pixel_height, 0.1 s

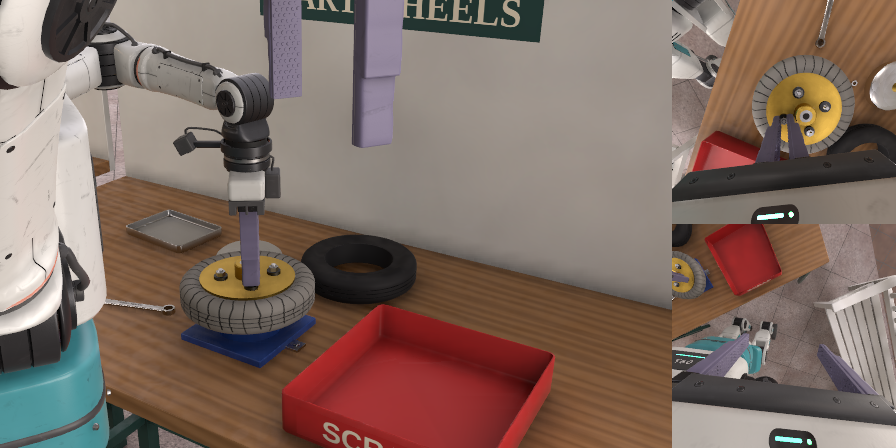R -7 128 522, 0 100 0, 44 0 -90, 128. L -118 499 995, 0 100 0, -7 0 100, 12. Base. Camera 620, 0 39 92, 100 -1 0

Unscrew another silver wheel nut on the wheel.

R324100492 L250273119500500500488 B500500500
